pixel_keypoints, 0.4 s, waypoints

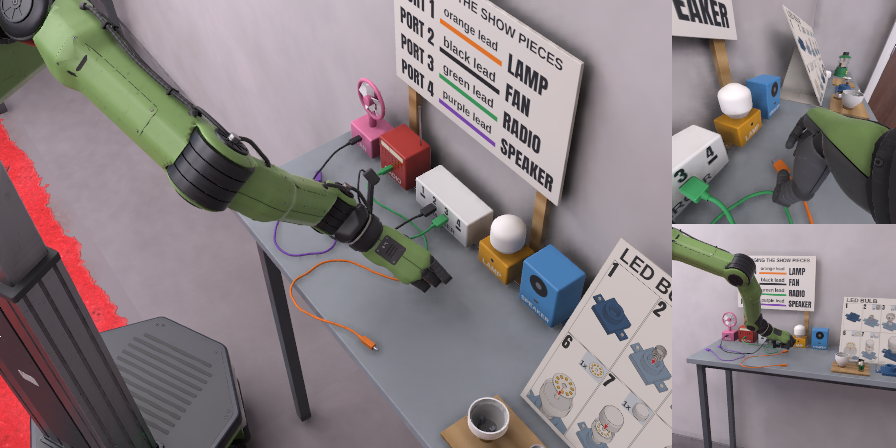R 165 78 1399, 52 34 78, 62 48 -62, 21, tips 13 21 107, 17 69 107, 7 44 74, -10 40 66. Base. Camera 1127, -8 -67 -74

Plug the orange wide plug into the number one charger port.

R558513490586548486601561487t504504500i500500500m500500500r500500500 B500500500
